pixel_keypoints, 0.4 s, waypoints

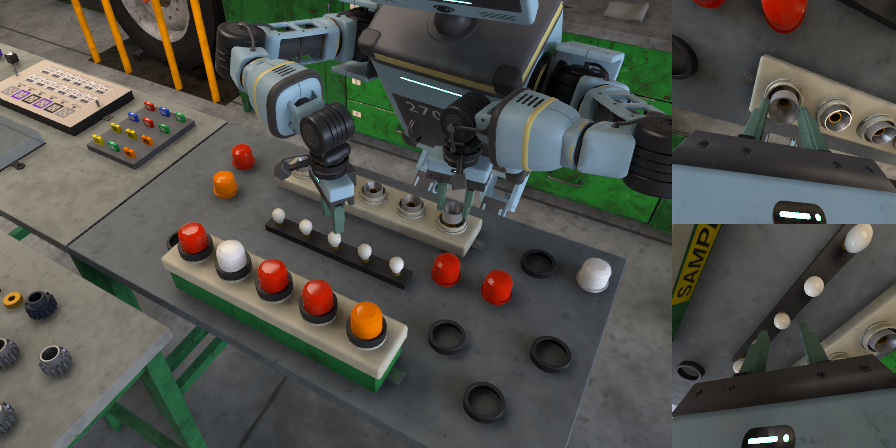R -5 -11 1049, 5 72 70, -38 -63 68, 42. L 234 -35 1078, 5 72 69, -90 -27 34, 40. Base. Camera 816, -4 -72 -70

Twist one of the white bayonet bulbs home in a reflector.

R493429509501515507491484508 L623400500602467499630478501 B500500500
